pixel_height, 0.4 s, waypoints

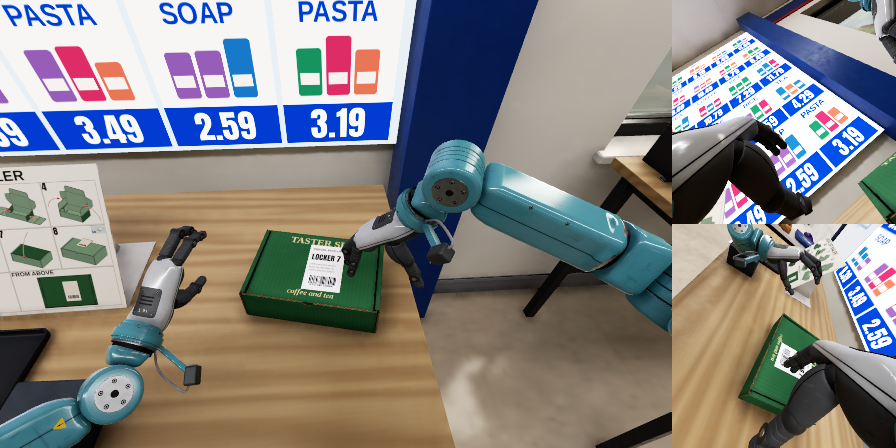R 79 444 336, 19 98 -7, -90 20 39, 96, tips 15 -12 123, 21 104 125, 4 106 125. L -239 439 367, 16 42 89, -7 91 -41, 73, tips 15 -3 124, 21 -91 125, 4 -91 125. Base. Head -13 44. Camera 612, 0 69 72, 100 0 0

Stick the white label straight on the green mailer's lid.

R408271195499500500500t500499500i500502499m500500500 L198258173500500500499t500500500i500500500m500500500 B500500500
